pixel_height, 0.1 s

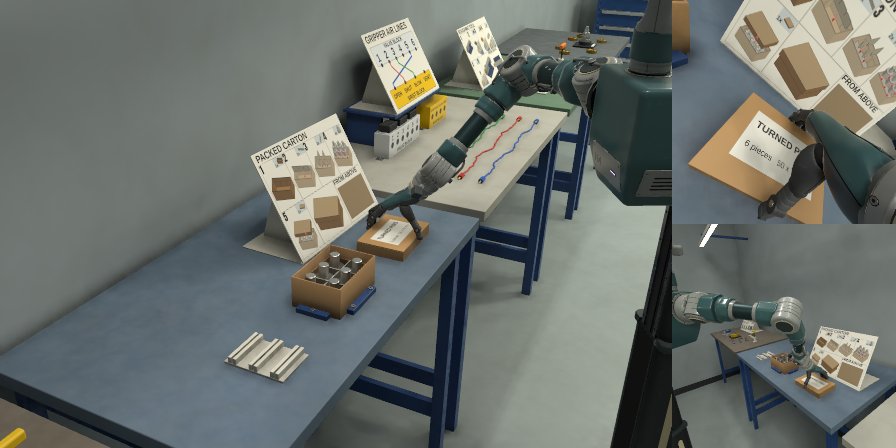R 159 852 1726, 0 100 0, -90 -1 44, 96, tips 15 -24 117, 21 119 117, 4 119 118, -13 119 114, -28 109 99. Base. Camera 878, 0 43 90, 100 0 0

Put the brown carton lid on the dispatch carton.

R393231028500500500500t498508502i500492504m501493502r500497501l500500500 B500500500
